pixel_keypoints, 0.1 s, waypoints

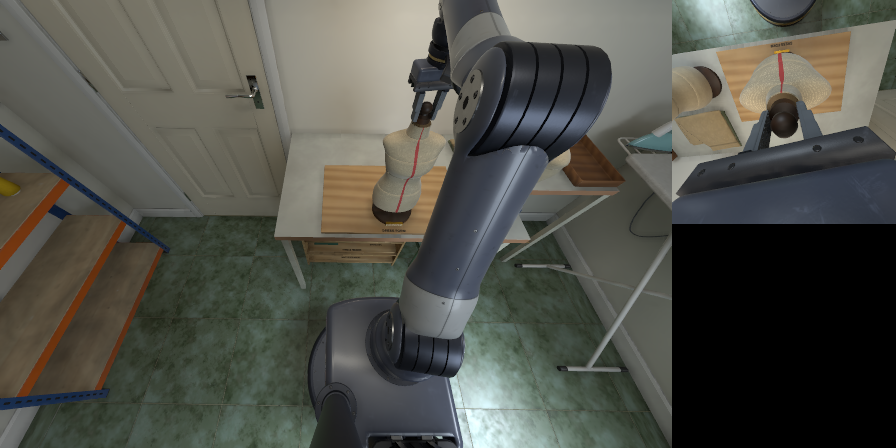R 224 -278 594, 0 53 85, -99 13 -8, 37. Base. Camera 782, 0 -53 -85

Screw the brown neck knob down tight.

R604257501595341484577331517 B500500500
